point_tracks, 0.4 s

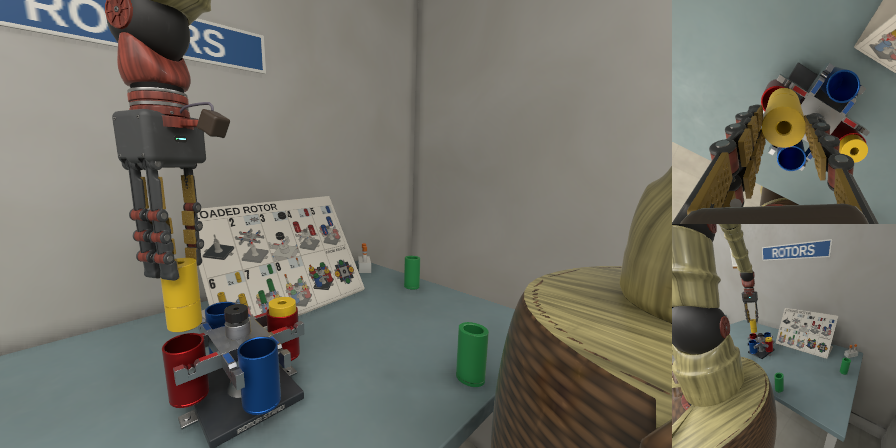R -211 43 403, 1 98 19, 31 -19 93, 41. Base. Camera 349, -2 -98 -18
0: (165.9, 163.5, 0.380)
1: (157.1, 262.4, 0.375)
2: (193.7, 249.3, 0.432)
base: (0.000, 0.000, 0.000)

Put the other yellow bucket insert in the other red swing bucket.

0: (162.3, 168.6, 0.371)
1: (153.8, 270.0, 0.365)
2: (189.5, 256.5, 0.420)
